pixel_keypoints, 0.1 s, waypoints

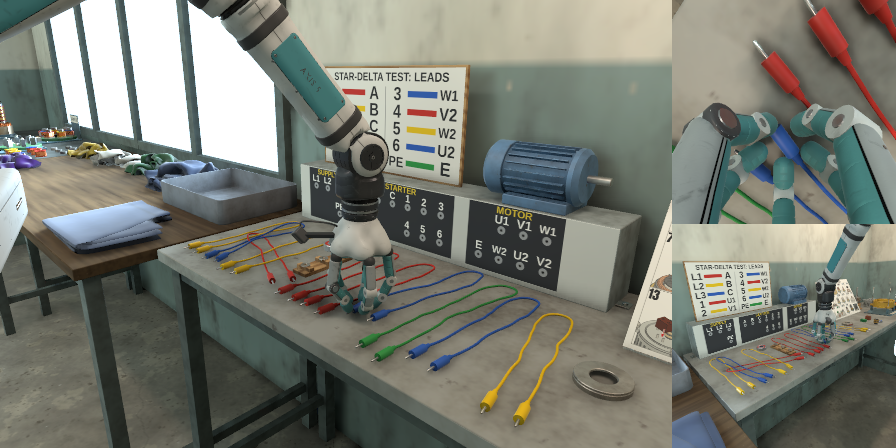R 40 130 841, 1 95 30, 82 -18 54, 29, tips 0 -22 147, 21 -7 147, 13 18 147, -13 18 147, -21 -7 147. Camera 403, -1 -95 -31

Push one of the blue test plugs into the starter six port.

R522518502509623501534611504t500500499i500500500m499501500r501501500l500500500
